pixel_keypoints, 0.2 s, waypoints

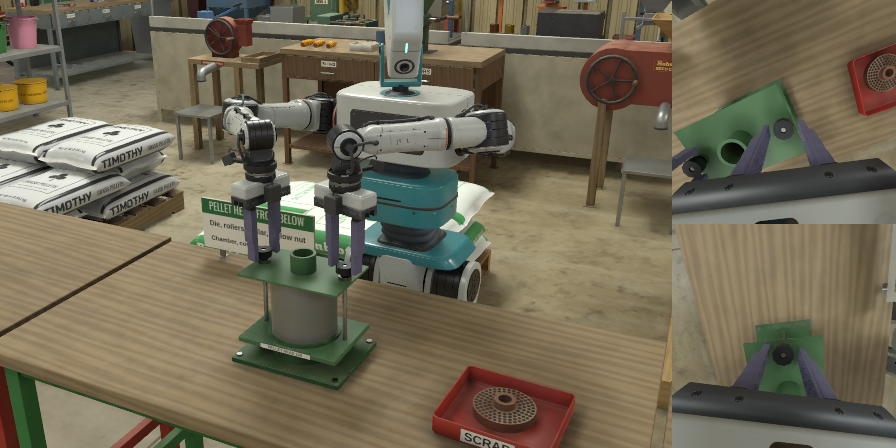R -156 58 1616, 1 93 37, 66 -28 70, 52. L 18 82 1531, 1 93 37, 74 25 -63, 52. Base. Camera 879, -1 -93 -37

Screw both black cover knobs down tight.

R425460500423548495432528504 L508477500525560510491555491 B500500500
